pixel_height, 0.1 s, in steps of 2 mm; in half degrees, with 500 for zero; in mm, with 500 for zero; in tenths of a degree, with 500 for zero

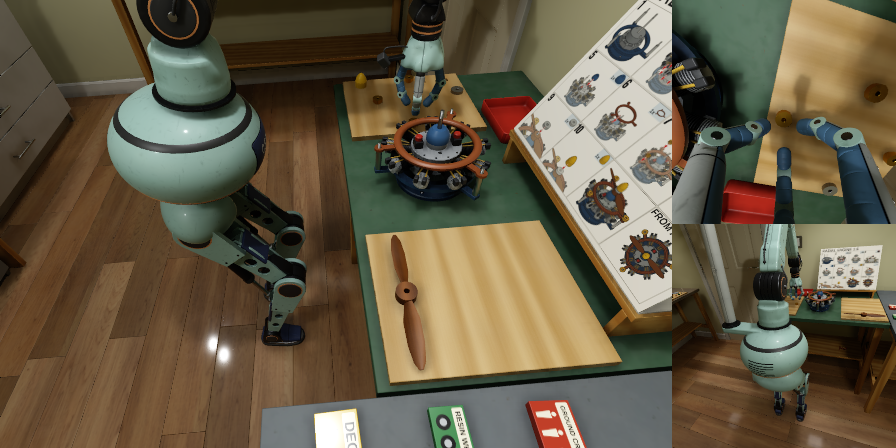R 165 470 787, -1 100 0, 20 0 98, 35, tips 0 -26 146, 22 13 147, -22 13 146. Base. Camera 1342, -3 74 67, 100 4 0

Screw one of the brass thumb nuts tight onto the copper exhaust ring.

R416102436500500500504t500499500i502501500m498501500 B500500500
